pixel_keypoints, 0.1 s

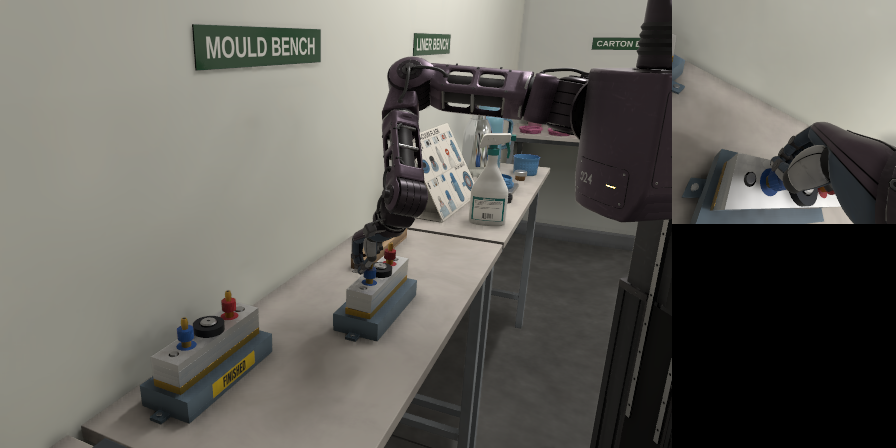R 61 94 1110, 1 94 35, -58 -27 77, 0, tips 24 44 98, 18 48 104, 5 51 104, -8 37 47, -18 35 43. Base. Camera 559, 0 -95 -32

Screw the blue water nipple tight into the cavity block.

R530484499534571497527565501t490492503i501500500m500497499r500500500l500500500 B500500500
